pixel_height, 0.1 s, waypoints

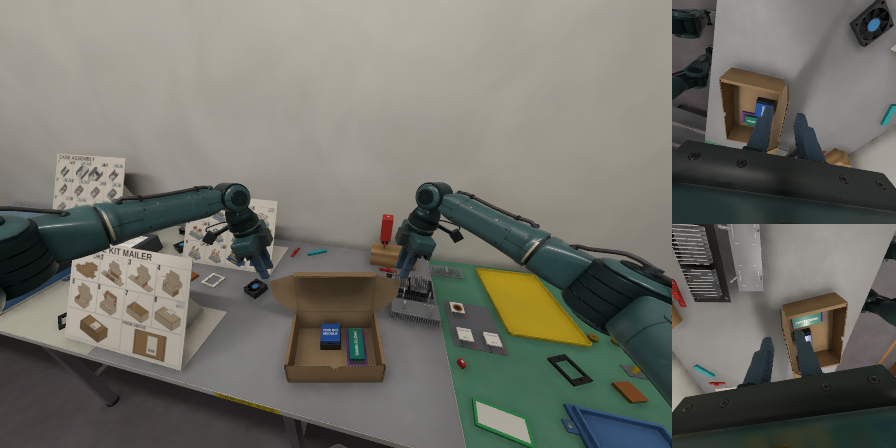R 176 401 453, -20 98 -4, 1 -4 -100, 28. L -182 397 446, 21 98 0, 0 0 100, 28. Base. Camera 642, 0 50 86, 100 0 0

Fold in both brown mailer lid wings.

R397275216500500500500 L269274220 B500500500
